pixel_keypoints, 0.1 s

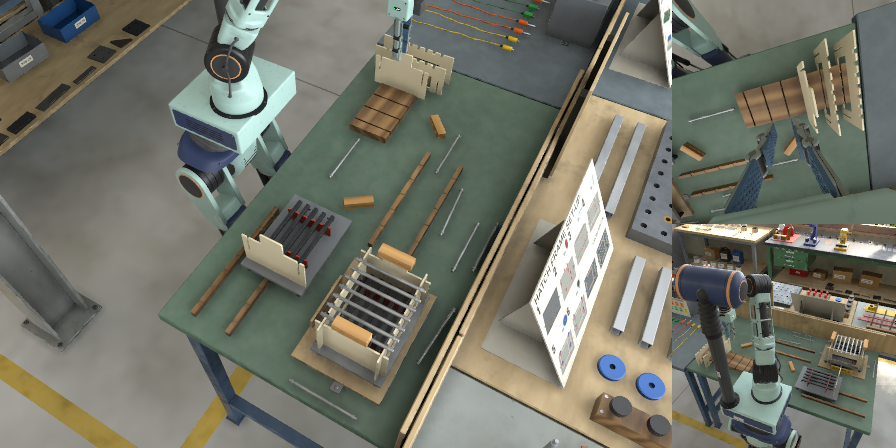R 177 -483 1570, 0 58 81, 50 -70 51, 28. Base. Camera 1231, 0 -58 -82

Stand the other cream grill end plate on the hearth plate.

R571168522563231521570218521 B500500500
